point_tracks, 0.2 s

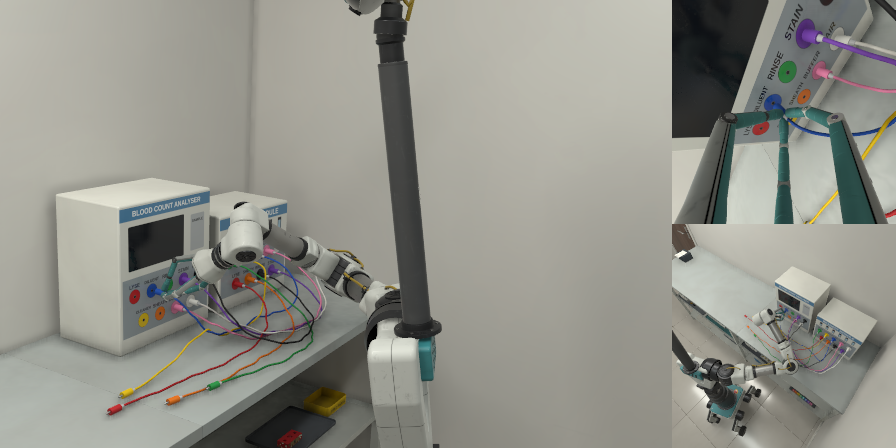R -424 169 1814, -74 43 51, 43 89 -13, 5, tips 0 -8 199, 8 4 199, -8 4 199. Base. Camera 1660, 6 -97 -23
0: (196.7, 271.7, 1.752)
1: (163.8, 286.2, 1.816)
2: (167.7, 295.1, 1.812)
3: (0.000, -0.008, 0.199)
4: (0.008, 0.004, 0.199)
5: (-0.008, 0.004, 0.199)
base: (0.000, 0.000, 0.000)

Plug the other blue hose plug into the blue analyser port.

0: (194.3, 271.0, 1.755)
1: (162.0, 286.5, 1.818)
2: (165.1, 293.7, 1.815)
3: (0.000, 0.001, 0.196)
4: (-0.005, -0.003, 0.194)
5: (0.005, -0.003, 0.194)
